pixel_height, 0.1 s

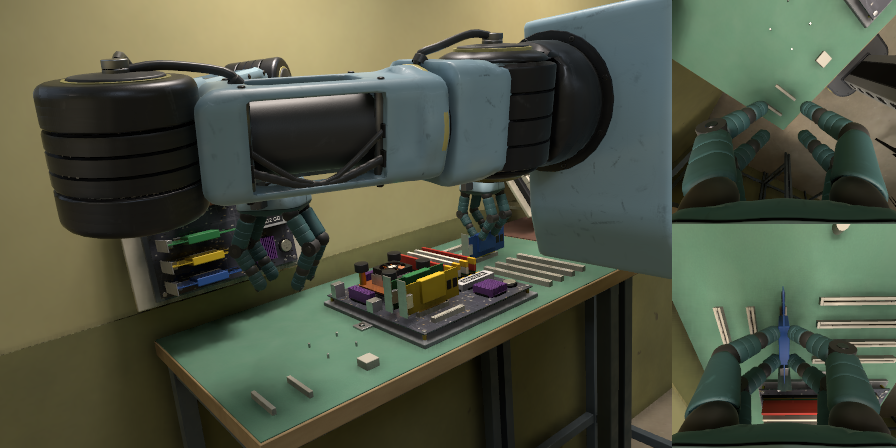R 269 290 1076, 0 100 0, 57 0 -82, 5, tips 18 -10 129, 19 11 130, -19 11 131, -19 -10 131. L -87 199 638, 0 100 0, 96 0 -29, 33, tips 19 24 131, 19 -24 131, -19 -24 131, -19 24 131. Base. Camera 350, -2 22 98, 99 11 0

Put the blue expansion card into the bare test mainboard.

R483225069500500500495t500526484i500462470m500460467r500541467 Lt501500500i500500500m500500500r500500500 B500500500
